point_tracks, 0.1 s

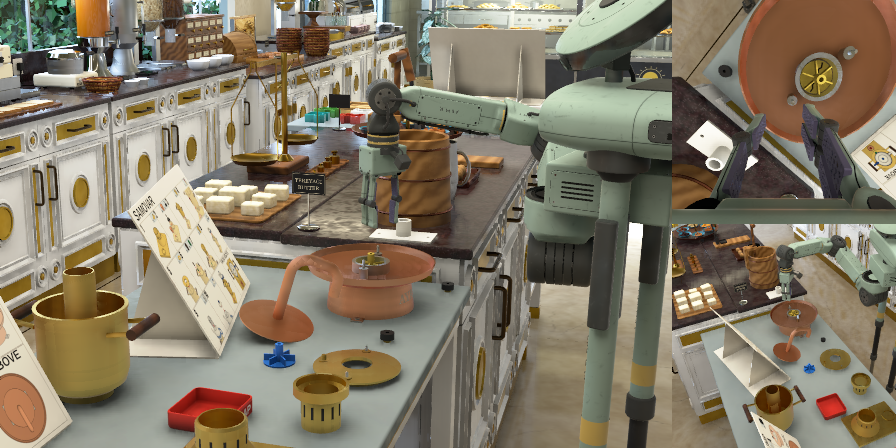R 94 -16 2065, 0 97 26, -86 13 -50, 46. Base. Camera 668, 0 -97 -25
0: (381.6, 157.8, 2.035)
1: (394.0, 213.0, 2.082)
2: (367.3, 217.1, 2.049)
base: (0.000, 0.000, 0.000)

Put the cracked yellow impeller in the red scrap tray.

0: (374.4, 168.1, 1.991)
1: (381.4, 224.6, 2.037)
2: (365.5, 228.7, 2.005)
